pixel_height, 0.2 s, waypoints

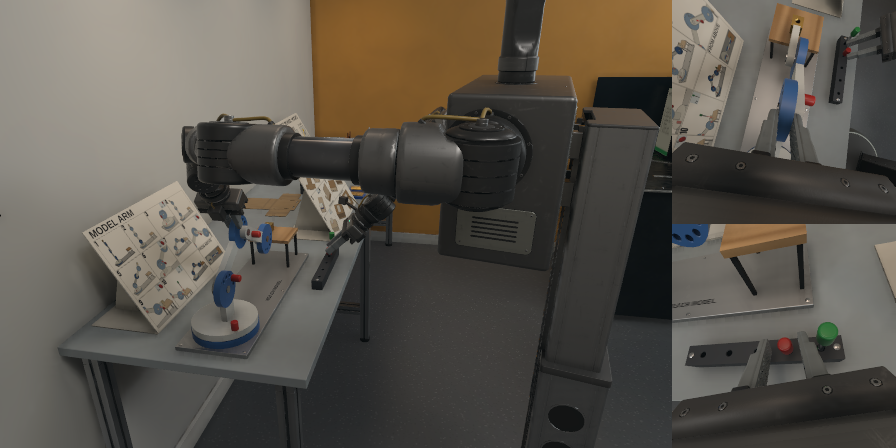R -30 618 1328, -73 68 4, 7 1 100, 34. L -268 437 1093, 12 82 56, 98 0 -21, 16. Base. Camera 679, -1 38 93, 100 2 0

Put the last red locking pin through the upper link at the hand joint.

R329248055500500500500 L233222244500500500484 B500500500
